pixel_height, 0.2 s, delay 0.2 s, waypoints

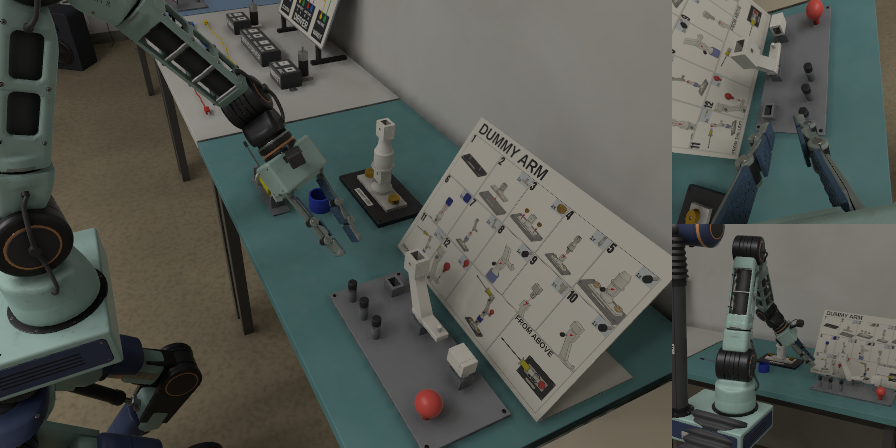R 12 601 687, 57 74 -36, -69 20 -69, 30. Base. Camera 716, 0 64 77, 100 0 0

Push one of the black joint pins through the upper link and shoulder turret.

R338259090478485508500 B500500500
